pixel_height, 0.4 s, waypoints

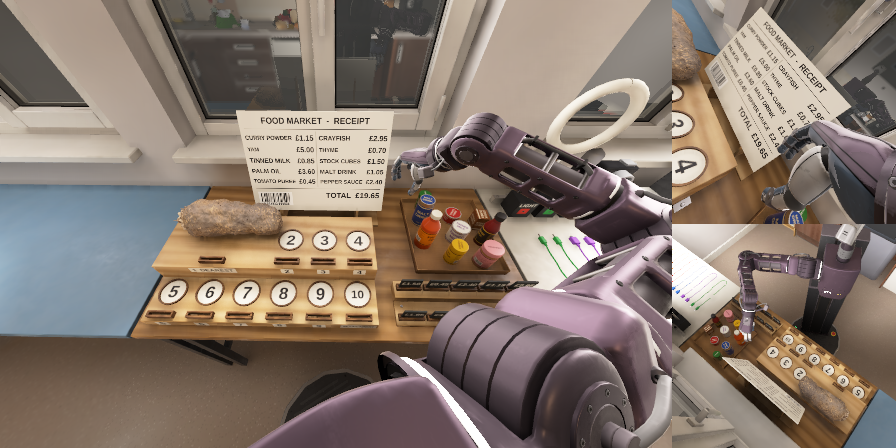R 165 360 423, -4 100 7, -43 -8 90, 45, tips 13 11 104, 20 68 106, 5 69 105, -8 34 56, -18 33 50. Base. Head -28 51. Camera 637, 0 77 63, 100 0 0

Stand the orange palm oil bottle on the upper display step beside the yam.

R442203197502502501501t500500500i500501500m500500500r500500499l500500500 B500500500 E500500
